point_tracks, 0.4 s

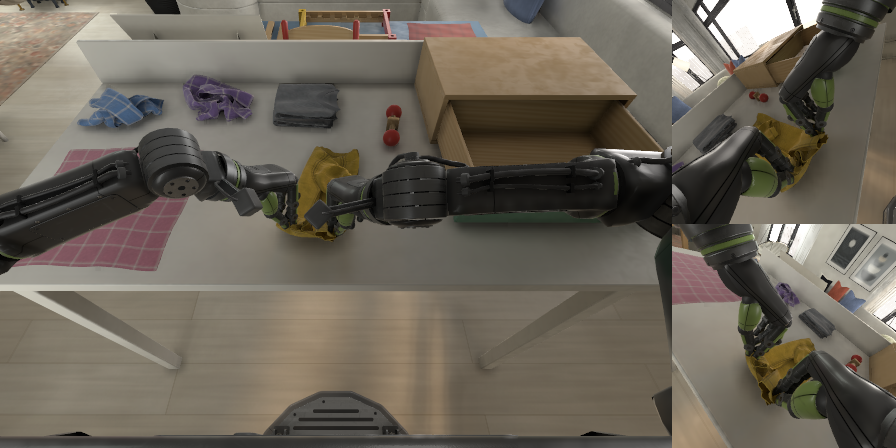R 2 7 545, -16 60 79, -36 -77 52, 0, tips 13 44 124, 22 53 126, 4 57 125, -13 47 122, -28 49 109. L -85 -7 556, 14 64 76, -63 65 -42, 0, tips 14 -40 125, 21 -50 126, 6 -52 125, -12 -47 122, -27 -49 109. Base. Head 0 54. Camera 1375, 0 -59 -81
0: (349.7, 177.6, 0.450)
1: (338.4, 231.6, 0.539)
2: (334.2, 222.5, 0.550)
3: (0.013, 0.044, 0.124)
4: (0.022, 0.053, 0.126)
5: (0.004, 0.057, 0.125)
6: (-0.013, 0.047, 0.122)
7: (-0.028, 0.049, 0.109)
10: (265.8, 166.2, 0.465)
11: (282.9, 222.6, 0.551)
12: (290.8, 215.3, 0.560)
13: (0.014, -0.040, 0.125)
14: (0.021, -0.050, 0.126)
15: (0.006, -0.052, 0.125)
16: (-0.012, -0.047, 0.122)
17: (-0.027, -0.049, 0.109)
base: (0.000, 0.000, 0.000)
head: (-0.001, 0.941)

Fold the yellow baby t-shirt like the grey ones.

0: (352.5, 147.5, 0.449)
1: (341.3, 207.9, 0.536)
2: (337.1, 199.4, 0.547)
3: (0.022, 0.088, 0.097)
4: (0.019, 0.025, 0.112)
5: (0.005, 0.043, 0.119)
6: (-0.012, 0.048, 0.122)
10: (270.2, 136.7, 0.462)
11: (285.5, 198.8, 0.548)
12: (293.3, 192.0, 0.557)
13: (0.022, -0.086, 0.096)
14: (0.018, -0.024, 0.111)
15: (0.005, -0.039, 0.118)
17: (-0.027, -0.050, 0.109)
